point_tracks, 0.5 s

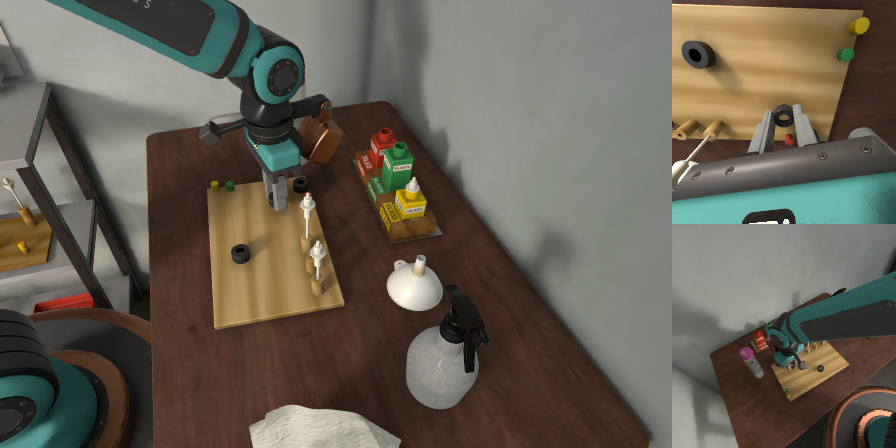R -98 -45 740, -2 72 70, -47 -62 63, 26. Camera 522, 2 -72 -70
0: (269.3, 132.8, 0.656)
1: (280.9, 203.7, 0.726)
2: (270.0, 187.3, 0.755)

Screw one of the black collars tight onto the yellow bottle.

0: (323.2, 102.4, 0.614)
1: (328.8, 174.2, 0.695)
2: (317.0, 170.6, 0.701)
